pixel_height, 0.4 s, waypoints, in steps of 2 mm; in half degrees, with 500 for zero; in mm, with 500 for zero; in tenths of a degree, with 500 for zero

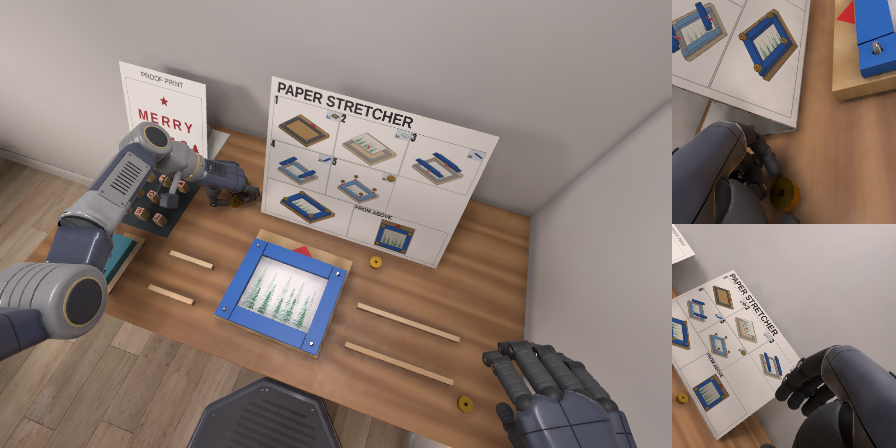R 186 367 6, 8 87 49, -21 -47 86, 41, tips 15 19 124, 20 75 125, 4 75 126, -12 74 121, -27 77 109. L -214 671 407, 0 100 0, -98 0 -20, 23, tips 16 -20 106, 17 -73 108, 6 -44 74, -10 -40 66, -22 -39 60. Base. Camera 1470, 3 88 47, 100 -4 0

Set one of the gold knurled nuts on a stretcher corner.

R501387551500500500501t500499500i500499500r500500500l500500500 L236203399500500500496t501496500i501505500m500501501l500500500 B500500500
